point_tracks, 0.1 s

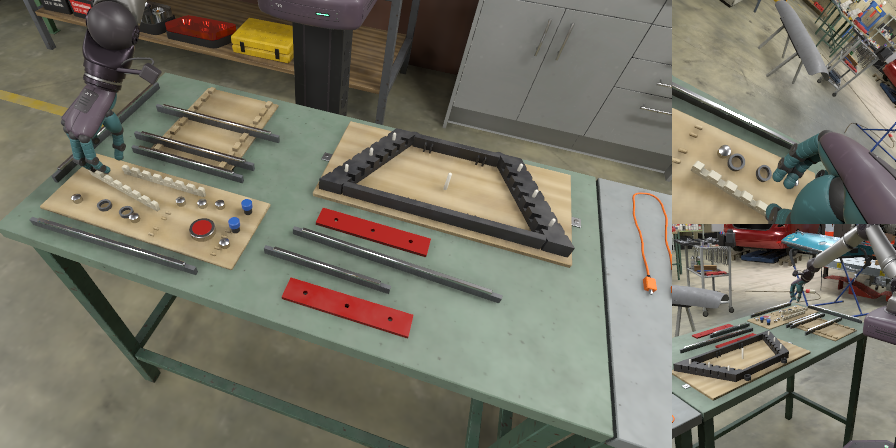R -429 -121 817, -4 63 77, -51 65 -56, 22, tips 15 28 124, 23 65 125, 6 66 125, -10 40 66, -22 39 60. Base. Camera 1525, 4 -63 -77
0: (82.9, 105.7, 0.725)
1: (117.8, 152.8, 0.829)
2: (99.7, 165.5, 0.805)
3: (0.015, 0.028, 0.124)
4: (0.023, 0.065, 0.125)
5: (0.006, 0.066, 0.125)
6: (-0.010, 0.040, 0.066)
7: (-0.022, 0.039, 0.060)
base: (0.000, 0.000, 0.000)

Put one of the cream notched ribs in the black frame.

0: (86.1, 111.7, 0.734)
1: (120.1, 157.6, 0.839)
2: (102.4, 170.1, 0.815)
4: (0.024, 0.065, 0.125)
5: (0.006, 0.065, 0.125)
7: (-0.021, 0.039, 0.060)
